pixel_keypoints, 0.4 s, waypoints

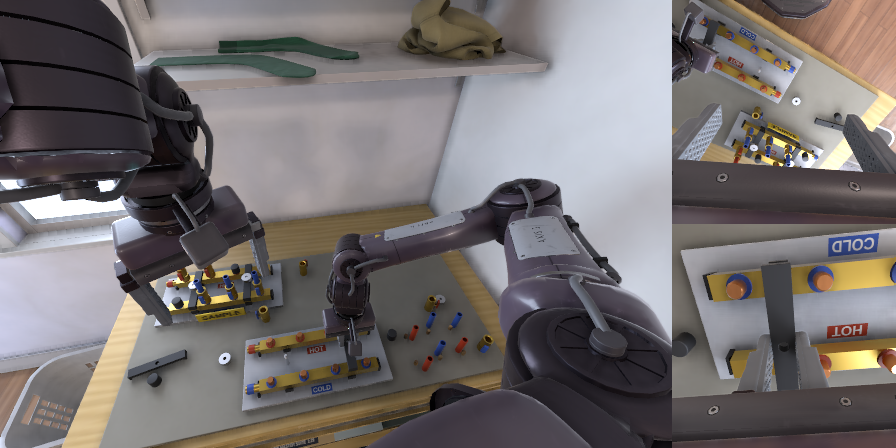R 28 286 683, 0 74 67, -98 12 -14, 20. L -148 79 341, 0 75 67, -82 38 -43, 110. Base. Camera 764, 0 -74 -67

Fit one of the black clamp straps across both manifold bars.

R512637509514673506506675510 L343482499323635500429559499 B500500500
